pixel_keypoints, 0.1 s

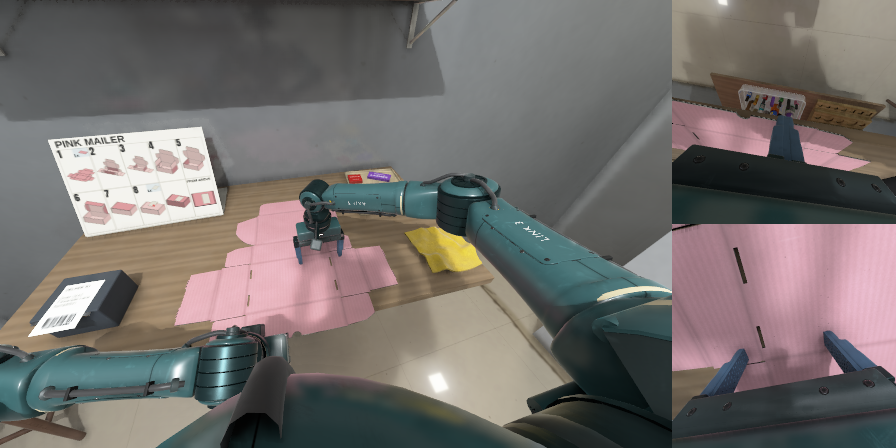R -46 92 655, 0 75 66, -97 17 -19, 105. L -141 253 455, -7 40 91, -98 13 -13, 0. Base. Head -14 41. Camera 515, 0 -75 -66

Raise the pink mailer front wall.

R481501504503540502464552506 L413694504425684503435682503 B500500500 E500500
